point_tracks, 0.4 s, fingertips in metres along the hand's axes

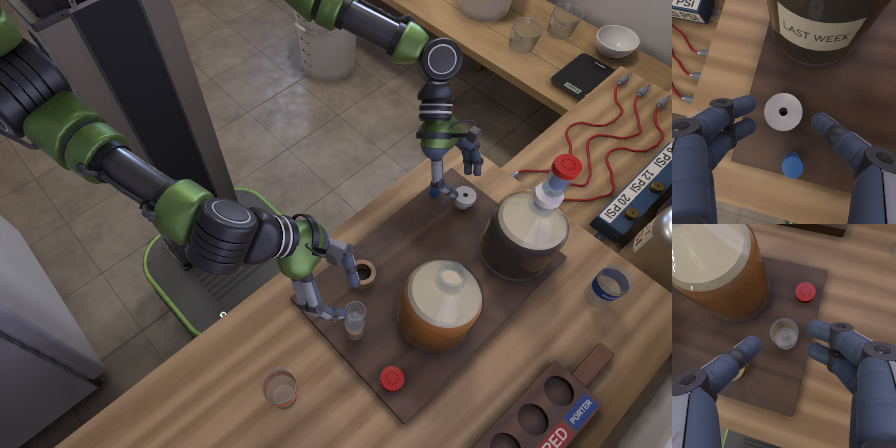R 12 110 743, 53 66 53, -48 75 -45, 41, tips 0 -29 145, 12 29 146, -12 29 146. L 251 -86 948, 50 68 53, -63 71 -32, 50, tips 0 34 145, 12 -33 147, -12 -33 147. Base. Camera 853, -1 -52 -86
0: (298.1, 244.4, 0.680)
1: (351.6, 277.7, 0.757)
2: (332.9, 309.8, 0.729)
3 thumb: (0.000, -0.029, 0.145)
4 index: (0.012, 0.029, 0.146)
5 middle: (-0.012, 0.029, 0.146)
10: (437.8, 132.2, 0.884)
11: (451.5, 191.7, 0.936)
12: (470.7, 167.5, 0.959)
13 thumb: (0.000, 0.034, 0.145)
14 index: (0.012, -0.033, 0.147)
15 middle: (-0.012, -0.033, 0.147)
base: (0.000, 0.000, 0.000)

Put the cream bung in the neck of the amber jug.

0: (300.4, 247.8, 0.685)
1: (353.4, 280.5, 0.762)
2: (334.7, 312.7, 0.734)
3 thumb: (0.000, -0.030, 0.145)
10: (439.8, 135.1, 0.887)
11: (453.3, 194.2, 0.940)
12: (472.5, 170.0, 0.962)
13 thumb: (0.000, 0.035, 0.146)
